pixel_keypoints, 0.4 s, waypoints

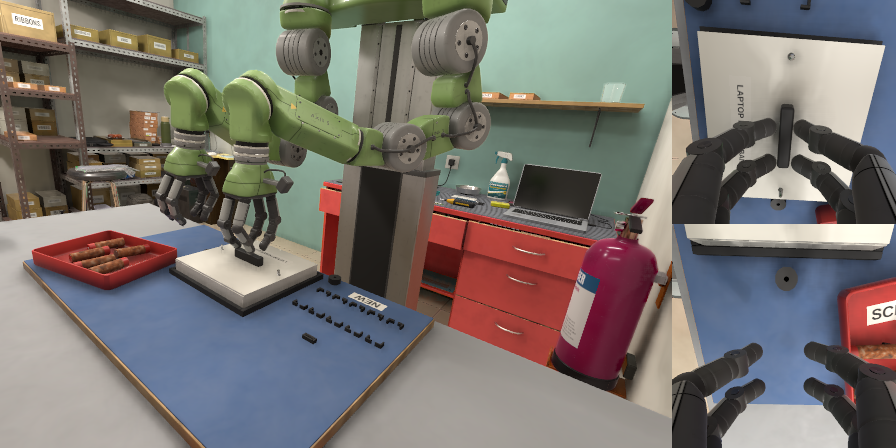R -325 -21 756, -16 93 33, -56 19 -81, 36, tips 19 -26 146, 18 26 147, -18 26 146, -18 -26 146. L -160 35 641, -8 96 28, -56 19 -81, 14, tips 18 15 146, 18 -15 146, -18 -15 146, -18 15 146. Base. Camera 314, 9 -96 -28

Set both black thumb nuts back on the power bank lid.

R358407488366486485346491492t500500500i500500500m500500500r500500500 L435433496428536477435521517t500510500i500489500m500489500r500511500 B500500500
